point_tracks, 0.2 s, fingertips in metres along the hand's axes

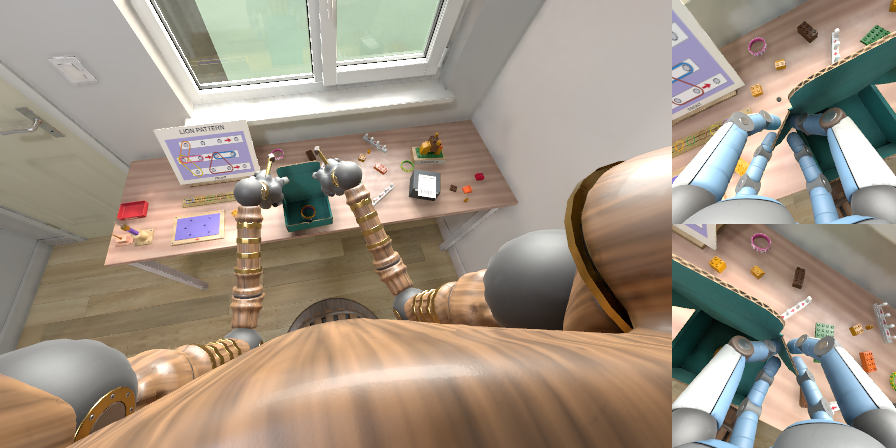R -33 -183 951, -24 -16 96, 96 10 26, 23, tips 0 -19 179, 19 0 179, 2 24 181, -20 0 180. L -244 -141 930, -2 -20 98, 88 -47 -8, 27, tips 0 24 179, 20 0 179, 2 -22 181, -19 0 179. Base. Camera 1710, 0 -43 -90
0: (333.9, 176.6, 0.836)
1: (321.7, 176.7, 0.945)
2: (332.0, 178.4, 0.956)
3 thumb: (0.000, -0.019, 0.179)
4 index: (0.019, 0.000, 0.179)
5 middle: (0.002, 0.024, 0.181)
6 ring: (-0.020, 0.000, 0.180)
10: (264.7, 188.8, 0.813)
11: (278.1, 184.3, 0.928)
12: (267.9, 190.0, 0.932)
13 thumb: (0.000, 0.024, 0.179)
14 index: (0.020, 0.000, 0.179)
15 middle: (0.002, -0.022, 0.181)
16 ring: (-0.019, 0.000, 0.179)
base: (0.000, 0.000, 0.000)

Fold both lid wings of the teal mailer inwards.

0: (335.0, 178.5, 0.834)
1: (323.5, 178.4, 0.944)
2: (329.9, 180.3, 0.952)
3 thumb: (0.000, -0.013, 0.178)
4 index: (0.013, 0.000, 0.178)
5 middle: (0.000, 0.014, 0.179)
6 ring: (-0.014, 0.000, 0.179)
10: (264.4, 190.7, 0.809)
11: (276.8, 186.5, 0.925)
12: (270.9, 190.9, 0.929)
14 index: (0.014, 0.000, 0.179)
15 middle: (0.000, -0.013, 0.179)
16 ring: (-0.013, 0.000, 0.179)
